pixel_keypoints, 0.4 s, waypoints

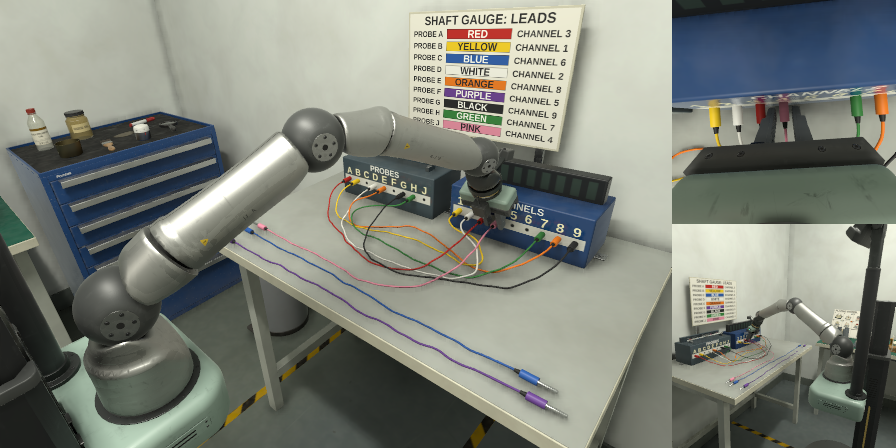R 373 -5 995, 41 58 71, 71 28 -64, 22. Base. Camera 557, -7 -88 -47

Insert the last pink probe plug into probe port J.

R648444493648489494665496494
